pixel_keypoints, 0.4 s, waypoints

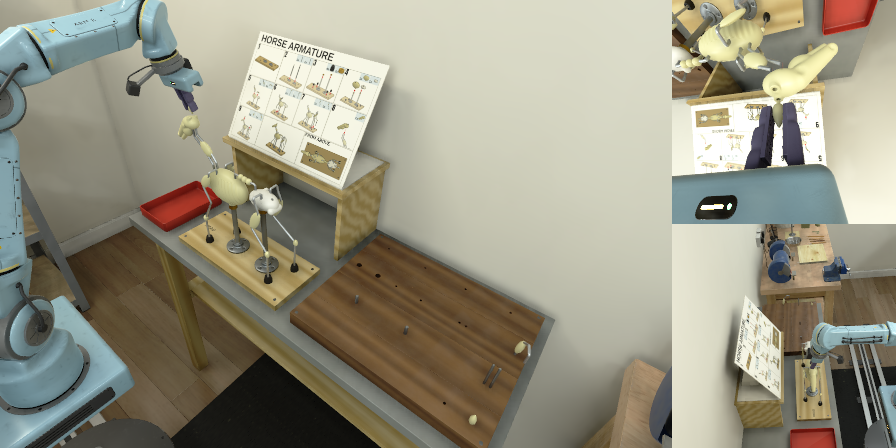R -350 -284 916, 18 68 71, -78 -34 52, 11. Base. Camera 714, 6 -79 -61

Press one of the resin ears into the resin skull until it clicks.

R331250508358326510353323504
